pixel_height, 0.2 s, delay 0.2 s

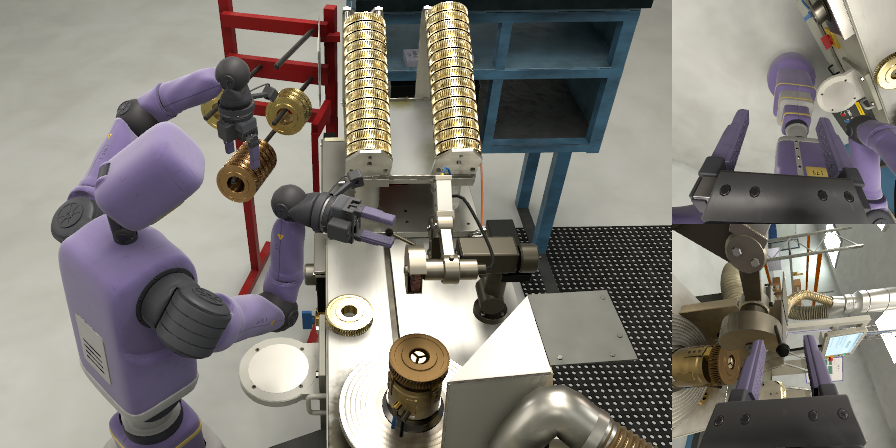R 77 719 830, 91 0 -41, 0 -100 0, 38. L -195 765 1118, 0 100 0, 72 0 -70, 68. Camera 1027, -1 65 76, 100 1 0

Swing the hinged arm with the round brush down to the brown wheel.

R390230309500500500500 L241154263500500500500
